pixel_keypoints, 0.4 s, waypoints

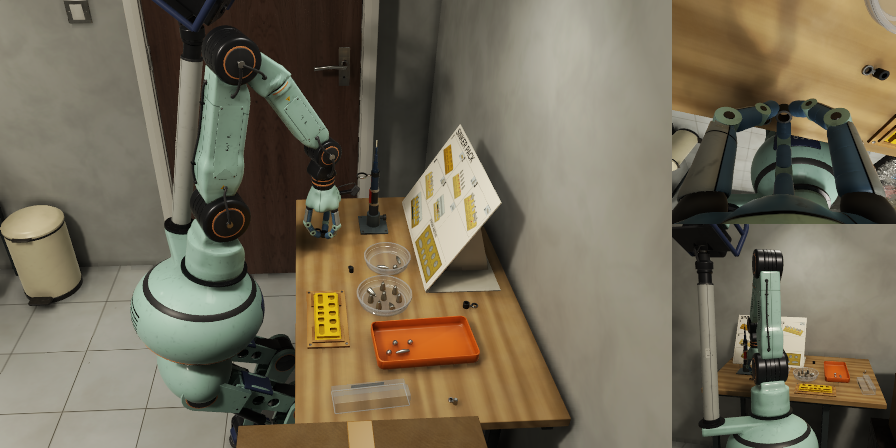R -33 22 1623, 0 82 57, -19 56 -81, 14, tips 0 -15 146, 12 8 146, -13 8 146. Base. Camera 987, 0 -83 -56

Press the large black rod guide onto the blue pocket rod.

R488434487489488484489495491t500510495i488493493m513494493 B500500500
